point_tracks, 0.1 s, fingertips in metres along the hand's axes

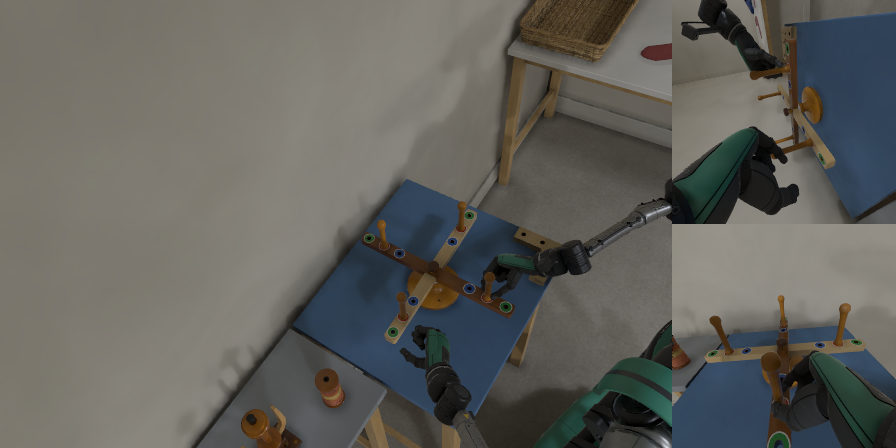R 382 164 1417, -44 79 43, -61 -62 50, 6, tips 16 32 125, 16 62 126, 7 45 65, -10 42 57, -22 41 52. L 170 271 1300, -62 -6 78, -58 71 -41, 19, tips 15 -23 124, 15 -71 126, 6 -43 74, -10 -40 66, -21 -39 59. Base. Camera 1401, -15 -58 -80
0: (517.2, 252.4, 1.365)
1: (493.0, 293.0, 1.410)
2: (485.1, 285.8, 1.423)
3 thumb: (0.016, 0.032, 0.125)
4 index: (0.016, 0.062, 0.126)
5 middle: (0.007, 0.045, 0.065)
6 ring: (-0.010, 0.042, 0.057)
7 little: (-0.022, 0.041, 0.052)
10: (451.2, 354.8, 1.206)
11: (405.5, 349.0, 1.292)
12: (414.4, 335.5, 1.308)
13 thumb: (0.015, -0.023, 0.124)
14 index: (0.015, -0.071, 0.126)
15 middle: (0.006, -0.043, 0.074)
16 ring: (-0.010, -0.040, 0.066)
17 little: (-0.021, -0.039, 0.059)
base: (0.000, 0.000, 0.000)

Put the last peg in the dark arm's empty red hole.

0: (517.4, 251.8, 1.365)
1: (494.4, 293.5, 1.408)
2: (484.1, 284.1, 1.425)
3 thumb: (0.015, 0.024, 0.125)
4 index: (0.015, 0.070, 0.126)
5 middle: (0.007, 0.044, 0.068)
6 ring: (-0.010, 0.040, 0.059)
7 little: (-0.022, 0.040, 0.054)
10: (451.3, 354.7, 1.206)
11: (405.5, 349.0, 1.292)
12: (414.4, 335.4, 1.308)
14 index: (0.015, -0.070, 0.126)
15 middle: (0.006, -0.043, 0.075)
17 little: (-0.021, -0.040, 0.058)
